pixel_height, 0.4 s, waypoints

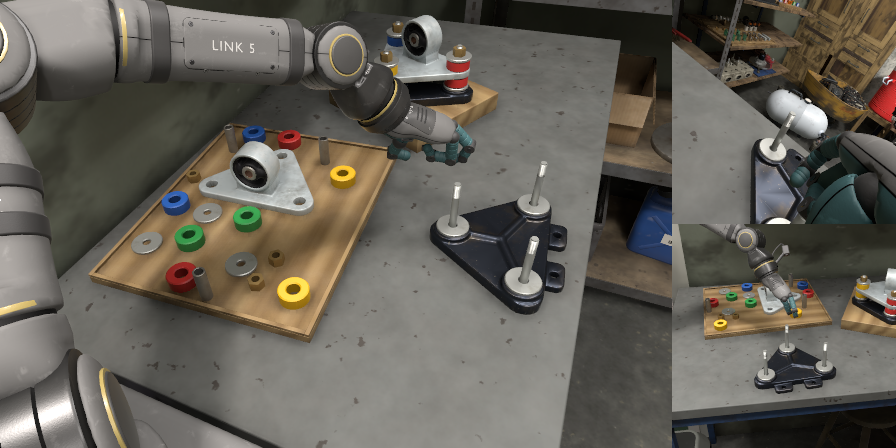R 99 407 563, 8 94 33, 98 0 -22, 32, tips 12 9 92, 13 70 92, 5 37 62. Base. Camera 516, -4 67 74, 100 6 0

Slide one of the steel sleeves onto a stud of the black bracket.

R429160109500500500531t501484512i505517513m499533541 B500500500
